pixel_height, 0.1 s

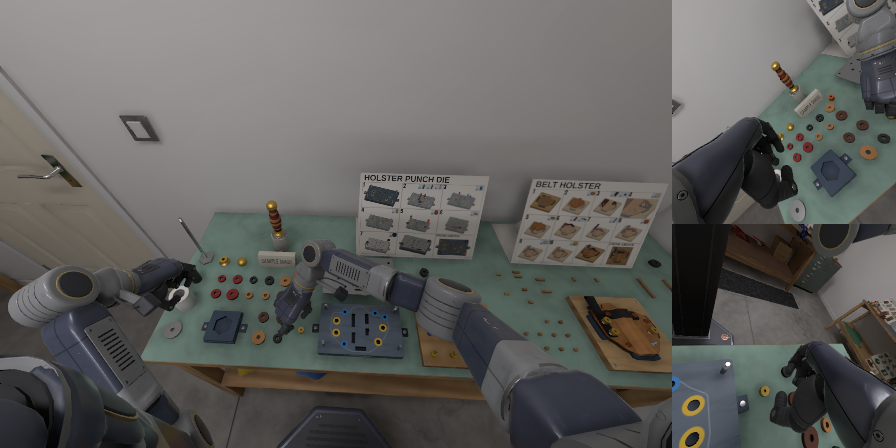R -107 708 263, 1 100 0, -69 0 -72, 15, tips 17 26 106, 17 68 108, 7 44 74, -10 40 66, -22 39 60. L -352 538 267, 0 100 0, -23 0 -97, 11, tips 18 -28 106, 18 -65 108, 6 -43 74, -10 -40 66, -22 -39 60. Base. Head 3 48. Camera 770, 0 74 67, 100 0 0

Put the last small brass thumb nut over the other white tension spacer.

R298325034500500500499i500500500m500500500r500500500l500500500 L182292232500500500501t500500500m500500500r500500499l500500500 B500500500 E501500
